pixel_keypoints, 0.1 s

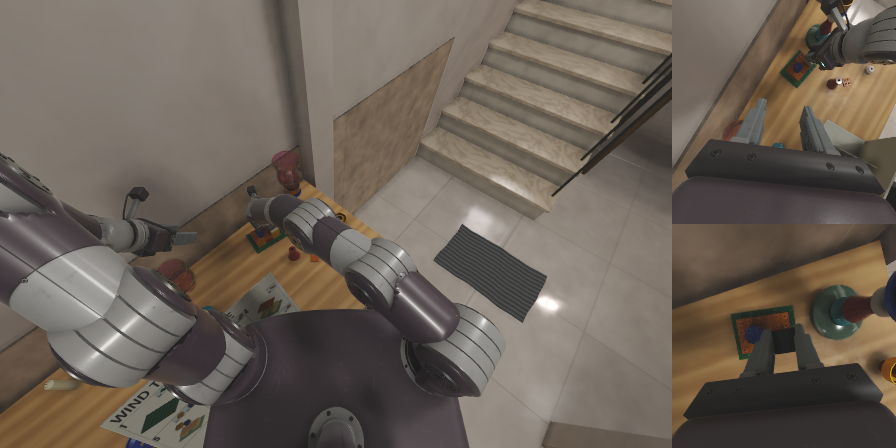R -243 -12 944, -14 11 98, 78 -59 18, 30. L -397 26 676, 19 2 98, 93 32 -19, 48. Base. Camera 892, 0 -53 -85

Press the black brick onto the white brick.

R432488504429499502438489502 L303515500 B500500500
